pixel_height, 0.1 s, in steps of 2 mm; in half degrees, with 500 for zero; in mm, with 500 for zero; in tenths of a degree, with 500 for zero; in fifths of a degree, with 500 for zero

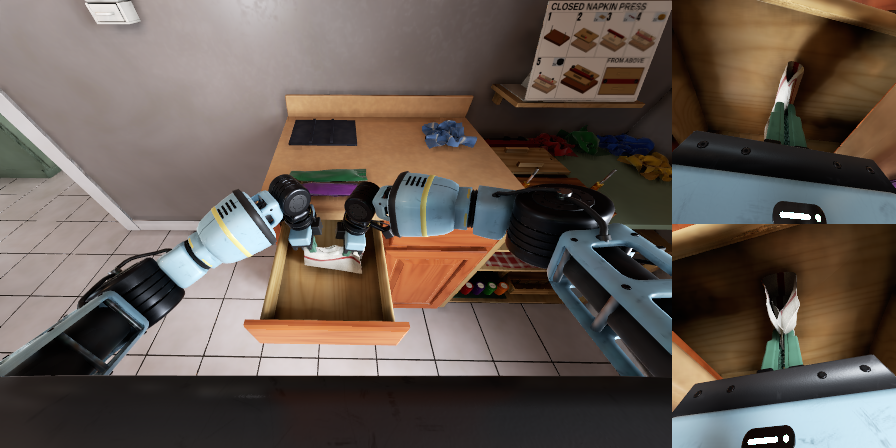R 30 548 378, -16 99 5, 1 5 -100, 4. L -67 525 375, 16 99 5, 5 -6 100, 3. Base. Head 0 49. Camera 1375, 0 75 66, 100 0 0

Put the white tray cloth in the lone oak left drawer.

R345252411499500499502 L312248423499500500497 B500500500 E501500
